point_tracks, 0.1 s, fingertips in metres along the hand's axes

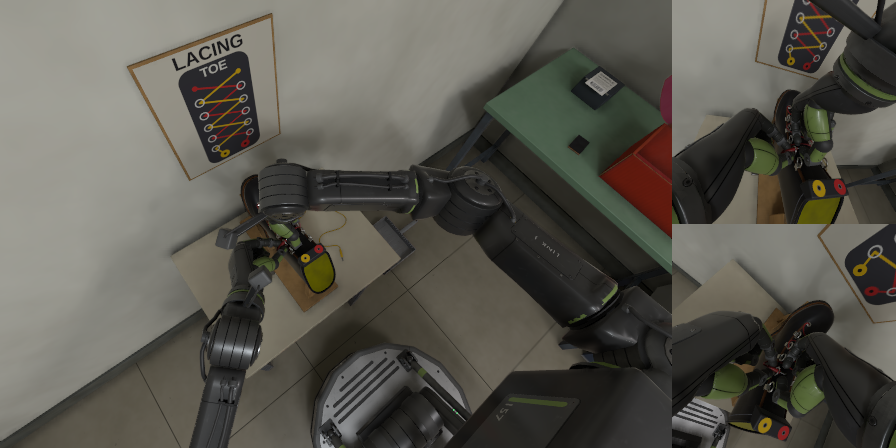R -92 30 667, 27 62 74, -57 -52 64, 5, tips 18 32 107, 18 62 108, 6 43 74, -9 40 66, -21 39 59. L -113 46 655, 52 -24 82, 75 59 -30, 0, tips 15 -39 124, 16 -56 125, 6 -44 68, -10 -41 60, -22 -40 54. Base. Camera 800, 11 -42 -90
0: (263.7, 197.8, 0.578)
1: (292.4, 241.5, 0.658)
2: (286.3, 234.6, 0.675)
3 thumb: (0.018, 0.032, 0.107)
4 index: (0.018, 0.062, 0.108)
5 middle: (0.006, 0.043, 0.074)
6 ring: (-0.009, 0.040, 0.066)
7 little: (-0.021, 0.039, 0.059)
10: (230.3, 267.9, 0.557)
11: (281.3, 249.5, 0.652)
12: (274.3, 243.2, 0.658)
13 thumb: (0.015, -0.039, 0.124)
14 index: (0.016, -0.056, 0.125)
15 middle: (0.006, -0.044, 0.068)
16 ring: (-0.010, -0.041, 0.060)
17 little: (-0.022, -0.040, 0.054)
base: (0.000, 0.000, 0.000)

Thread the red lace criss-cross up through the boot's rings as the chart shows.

0: (263.7, 197.7, 0.578)
1: (291.9, 240.8, 0.660)
2: (286.9, 235.1, 0.673)
3 thumb: (0.018, 0.037, 0.107)
4 index: (0.018, 0.057, 0.108)
5 middle: (0.006, 0.043, 0.073)
6 ring: (-0.010, 0.040, 0.065)
10: (230.4, 268.0, 0.557)
11: (281.4, 249.5, 0.652)
12: (274.3, 243.2, 0.658)
13 thumb: (0.016, -0.044, 0.123)
14 index: (0.017, -0.050, 0.124)
16 ring: (-0.010, -0.042, 0.060)
17 little: (-0.021, -0.040, 0.054)
